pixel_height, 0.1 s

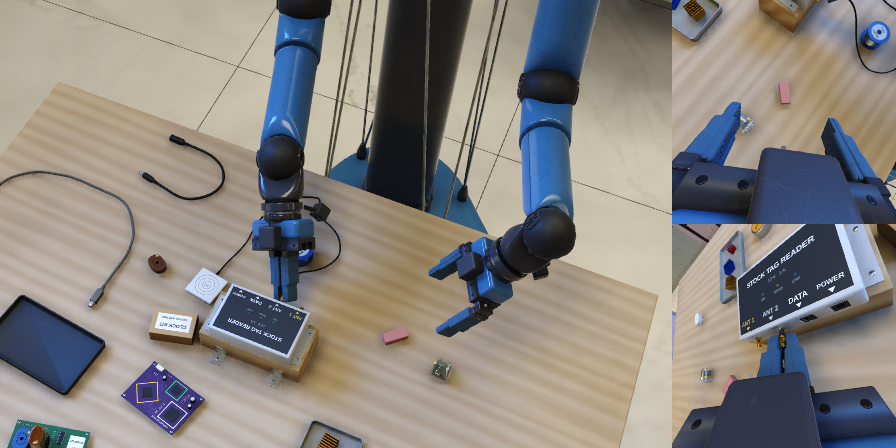R -6 1436 852, 7 61 -79, -80 51 32, 8. L 244 1370 809, -57 82 -4, -6 1 100, 94. Base. Camera 1495, 4 82 57, 100 -5 0

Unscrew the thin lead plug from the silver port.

R285293057511499528498 L442299126 B500500500
